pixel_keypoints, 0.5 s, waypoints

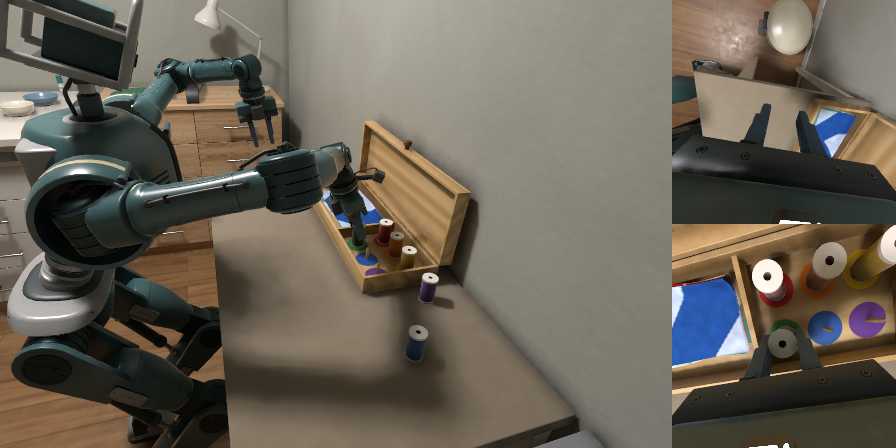R 55 17 970, 28 77 57, 32 49 -81, 32. L -216 -248 1162, 12 83 55, 95 -26 19, 36. Base. Camera 1354, 5 -86 -51

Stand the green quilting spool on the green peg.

R508452502516501508526520495 L418315500 B500500500
